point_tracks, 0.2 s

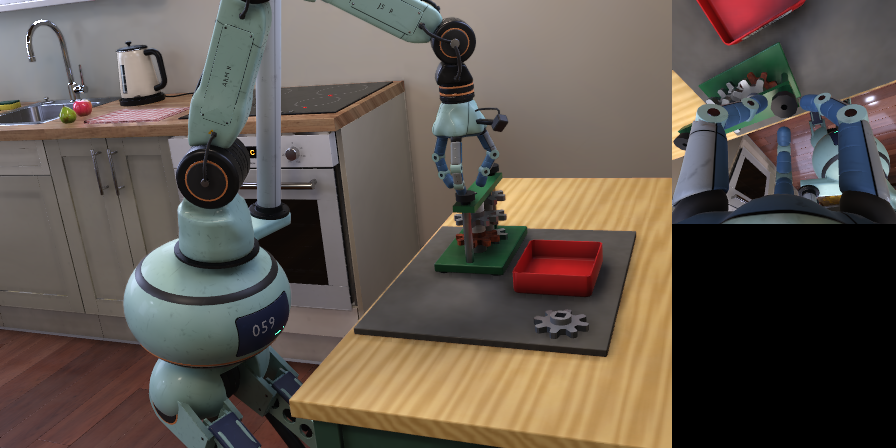R 230 -75 1413, 13 94 32, -97 18 -14, 44, tips 0 -30 147, 26 15 147, -26 15 147. Base. Camera 587, -12 -94 -31
0: (457.7, 115.6, 1.375)
1: (479.8, 178.2, 1.418)
2: (446.1, 184.4, 1.409)
3: (0.000, -0.030, 0.147)
4: (0.026, 0.015, 0.147)
5: (-0.026, 0.015, 0.147)
base: (0.000, 0.000, 0.000)

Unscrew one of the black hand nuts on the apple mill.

0: (458.8, 124.0, 1.379)
1: (481.1, 186.1, 1.421)
2: (447.0, 192.3, 1.413)
